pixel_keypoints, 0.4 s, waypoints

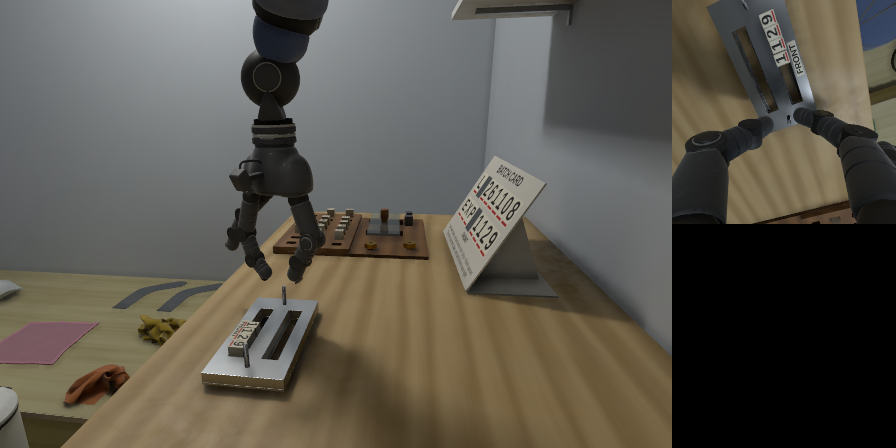R -80 61 636, 2 96 28, -84 -13 53, 71, tips 0 -24 177, 15 20 178, -15 118 160. Base. Camera 1122, -1 -96 -27

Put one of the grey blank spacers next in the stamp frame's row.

R493420693518525691473514676t500500500i500500500m500500500 B500500500
